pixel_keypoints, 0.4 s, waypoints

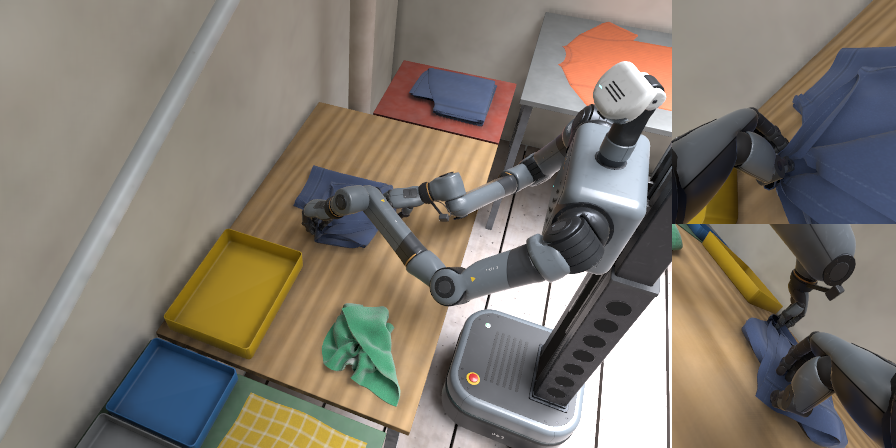R 159 -21 1623, -38 51 77, -93 -22 -30, 23, tips 17 26 123, 25 65 125, 6 66 125, -14 66 121. L -54 5 1593, -6 64 77, 86 42 -28, 0, tips 17 -38 123, 24 -55 124, 6 -54 125, -13 -48 121. Base. Camera 1234, 0 -66 -75

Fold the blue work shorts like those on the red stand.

R569456500554490499546487501t500506500i499491500m500492500r501491500 L483461500t505463480i498521490m500513493r500500500 B500500500
